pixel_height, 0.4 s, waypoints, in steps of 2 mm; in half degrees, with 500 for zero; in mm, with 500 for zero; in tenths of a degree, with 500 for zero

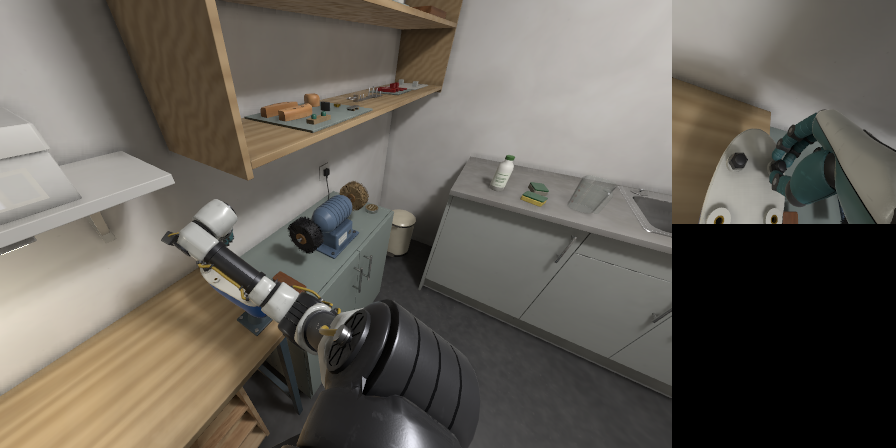R -349 511 521, -1 100 0, -58 0 81, 11, tips 15 33 123, 24 58 125, 6 59 125, -10 40 63, -21 39 57. Base. Camera 1535, 0 60 80, 100 -1 0

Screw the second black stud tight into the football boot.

R220255512500604499489t501511496i499495498m500493497r500500496l500500497
